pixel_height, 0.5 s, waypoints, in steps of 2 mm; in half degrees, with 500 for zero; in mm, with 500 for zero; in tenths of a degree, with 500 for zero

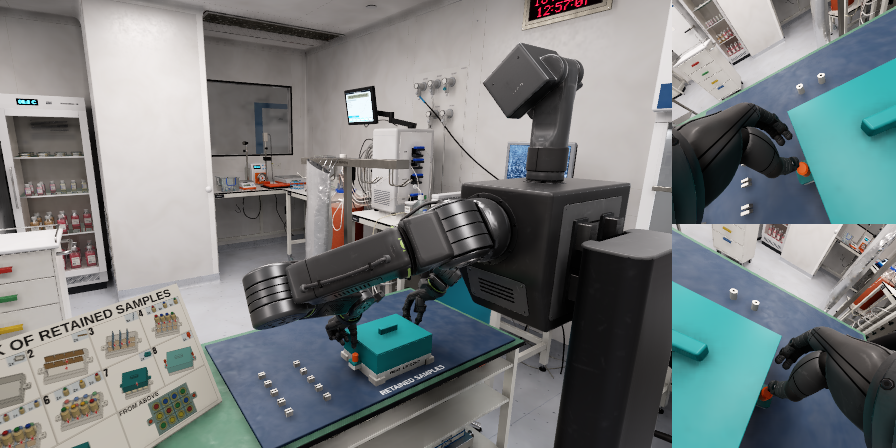R 229 530 1049, -18 96 -19, -44 10 89, 24, tips 13 21 105, 20 57 106, 6 58 106, -8 34 55, -18 33 50. L 38 530 926, 25 96 10, 63 -8 -77, 24, tips 12 -21 104, 20 -58 105, 5 -58 106, -8 -34 56, -17 -32 50. Base. Camera 1515, 0 22 98, 100 -1 0

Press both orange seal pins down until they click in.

R426293534519468488499t500500500i500501500r500500500l500501499 L338319534496532522499t501500500i500500500m500501500l500500500 B500500500
